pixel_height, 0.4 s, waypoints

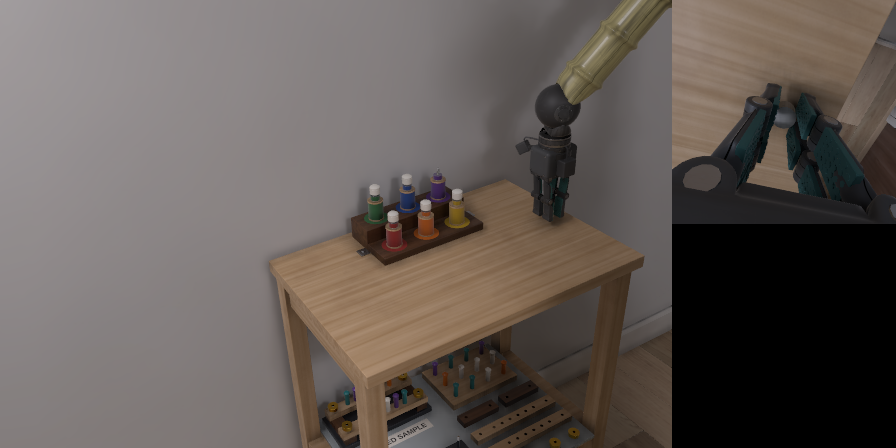R 397 740 1277, 0 100 0, 89 0 46, 18. Base. Camera 776, -4 50 86, 100 8 0

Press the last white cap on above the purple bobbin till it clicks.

R493172115500500500490 B500500500
